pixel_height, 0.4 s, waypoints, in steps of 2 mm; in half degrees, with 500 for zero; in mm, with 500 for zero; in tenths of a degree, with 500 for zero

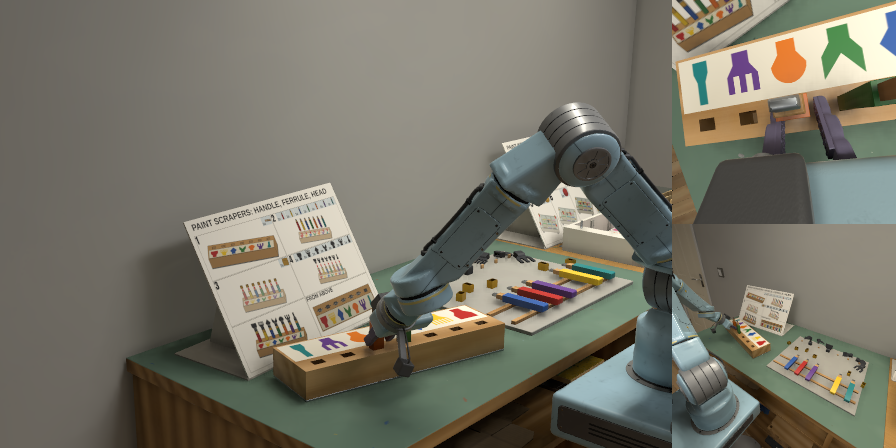R 63 598 1476, -37 70 61, 86 1 51, 30. Base. Camera 1526, 0 26 97, 100 0 0

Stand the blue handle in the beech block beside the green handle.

R388324482498500498499
